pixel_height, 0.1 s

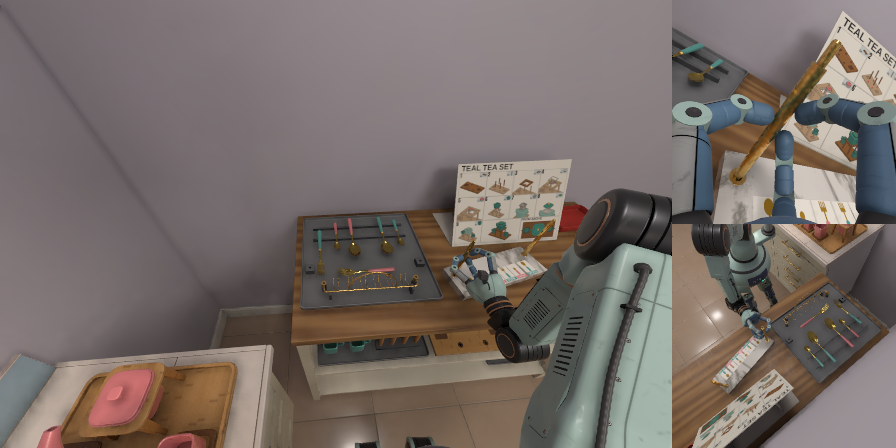R 391 553 445, -11 -2 99, 99 -4 11, 21, tips 0 -18 133, 17 9 132, -16 10 132. Base. Head -3 44. Camera 673, 0 69 72, 100 0 0

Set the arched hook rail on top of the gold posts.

R465254120500500500501t500500500i499500500m500500500
